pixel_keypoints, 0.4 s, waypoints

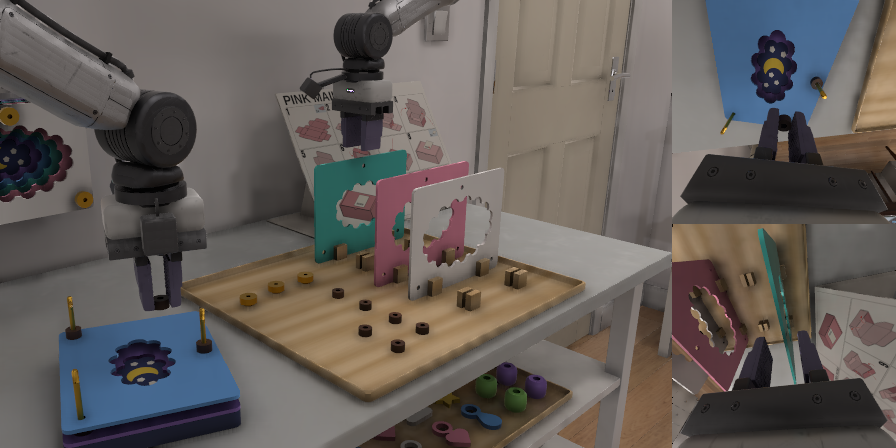R 44 -141 1132, 0 96 29, -67 -22 71, 34. L -185 71 695, 0 96 30, 93 -11 36, 16. Base. Camera 400, 0 -96 -29

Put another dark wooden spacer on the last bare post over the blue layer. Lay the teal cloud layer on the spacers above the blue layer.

R527268504537378504515372504 L217476353245661358222667364 B500500500
